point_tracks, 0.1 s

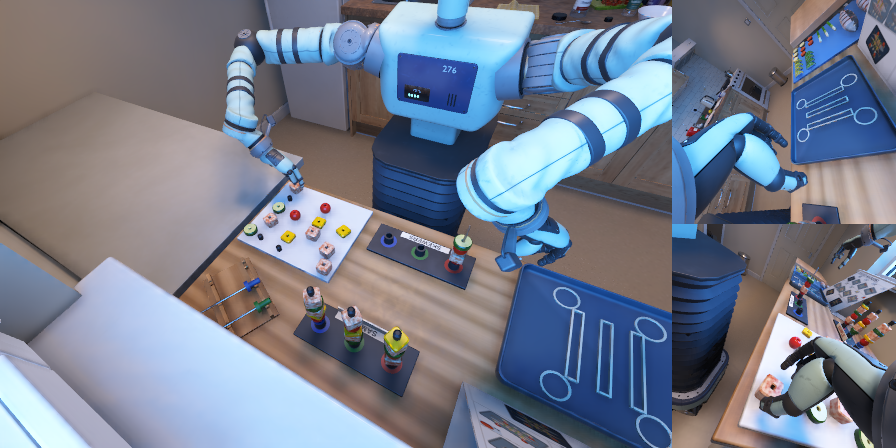R -117 -124 871, 25 47 85, 71 51 -49, 30, tips 13 10 104, 13 68 106, 6 36 62. L 298 60 484, 7 60 80, -100 8 3, 27, tips 13 -12 105, 12 -66 106, 6 -37 62. Base. Camera 634, -8 -63 -77
0: (276.0, 150.5, 0.769)
1: (287.9, 175.2, 0.883)
2: (299.1, 182.9, 0.859)
3: (0.013, 0.010, 0.104)
4: (0.013, 0.068, 0.106)
5: (0.006, 0.036, 0.062)
10: (564.8, 213.6, 0.389)
11: (510.0, 262.5, 0.485)
12: (540.4, 260.2, 0.484)
13: (0.013, -0.012, 0.105)
14: (0.012, -0.066, 0.106)
15: (0.006, -0.037, 0.062)
base: (0.000, 0.000, 0.000)

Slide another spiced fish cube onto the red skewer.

0: (277.2, 154.4, 0.778)
1: (289.5, 179.0, 0.890)
2: (299.0, 185.7, 0.869)
3: (0.013, 0.015, 0.104)
4: (0.013, 0.063, 0.106)
10: (564.7, 213.7, 0.389)
11: (509.9, 262.6, 0.485)
12: (540.3, 260.3, 0.484)
15: (0.006, -0.037, 0.061)
